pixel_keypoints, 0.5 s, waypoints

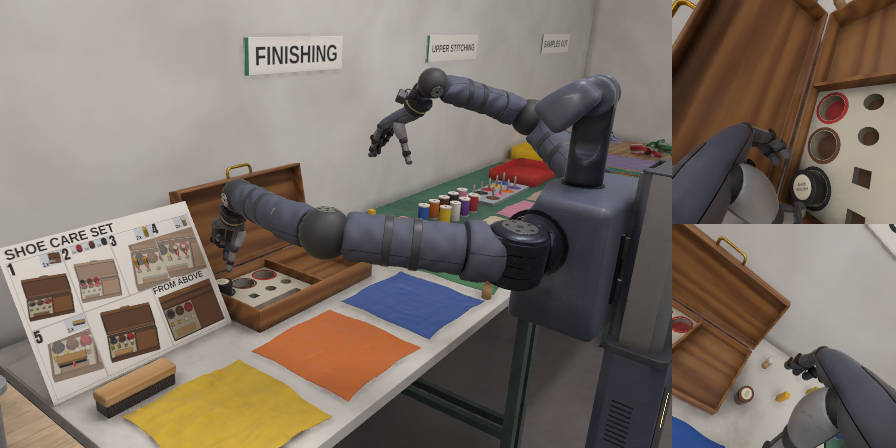R 141 -177 1561, -3 94 33, -74 -24 62, 96, tips 15 -12 123, 21 106 124, 4 106 125, -13 107 122, -28 104 102. L -257 89 1449, -22 93 28, 17 32 -93, 52, tips 15 -14 125, 24 -80 125, 6 -81 125, -10 -41 64, -22 -40 58. Base. Camera 680, 3 -94 -33

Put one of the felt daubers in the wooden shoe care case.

R555329500571403500535392500 L482466484478547484475528490t500500500i500500500m500500500r500501502l500501501
